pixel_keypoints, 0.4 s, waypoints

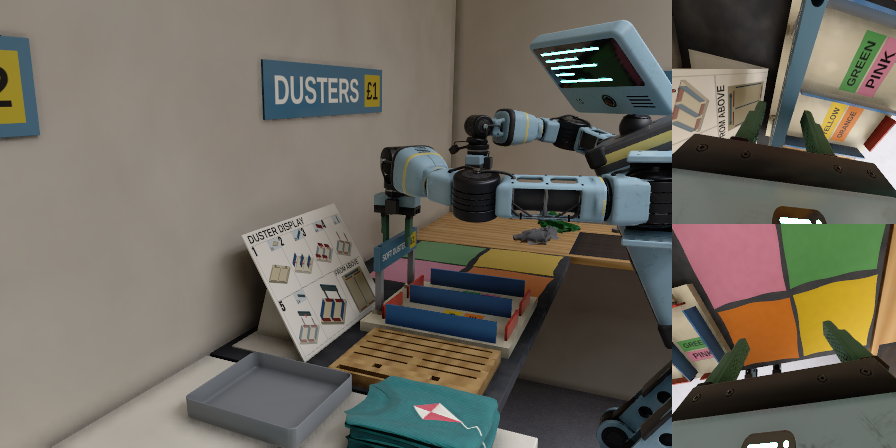R 443 -99 1832, 1 98 21, 47 -19 86, 103. L 158 42 1506, 1 98 22, 88 9 -46, 50. Base. Camera 551, -1 -98 -21

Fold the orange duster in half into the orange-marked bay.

R639403495635462508641458483 L564427496578498496550493497 B500500500
